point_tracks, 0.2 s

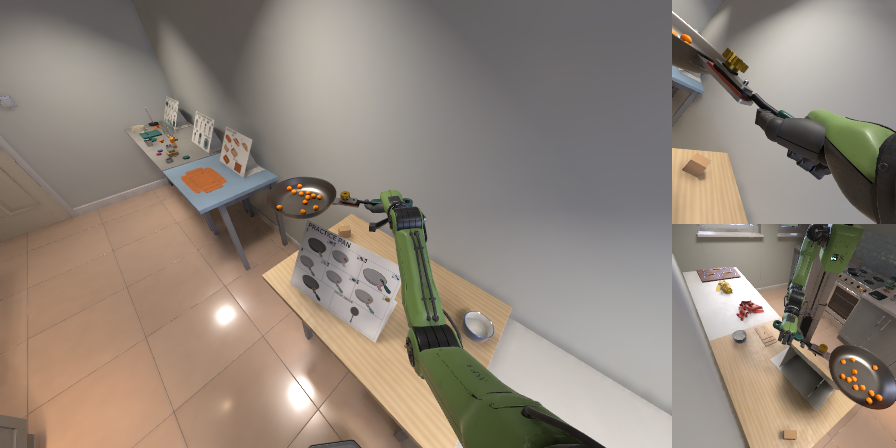R 171 -44 781, 9 31 95, -7 -94 32, 0, tips 76 73 79, 20 42 64, 5 40 63, -9 36 59. Base. Head -6 41. Camera 849, 0 -75 -67
0: (388.5, 195.5, 0.668)
1: (384.3, 212.9, 0.778)
2: (383.5, 207.6, 0.784)
3: (0.076, 0.073, 0.079)
4: (0.020, 0.042, 0.064)
5: (0.005, 0.040, 0.063)
6: (-0.009, 0.036, 0.059)
base: (0.000, 0.000, 0.000)
head: (-0.099, 0.720)

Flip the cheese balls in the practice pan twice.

0: (389.8, 198.7, 0.655)
1: (383.9, 214.8, 0.768)
2: (383.3, 209.4, 0.773)
3: (0.073, 0.085, 0.064)
4: (0.022, 0.039, 0.060)
5: (0.006, 0.039, 0.064)
6: (-0.010, 0.038, 0.054)
base: (-0.001, 0.000, -0.001)
head: (-0.100, 0.720)
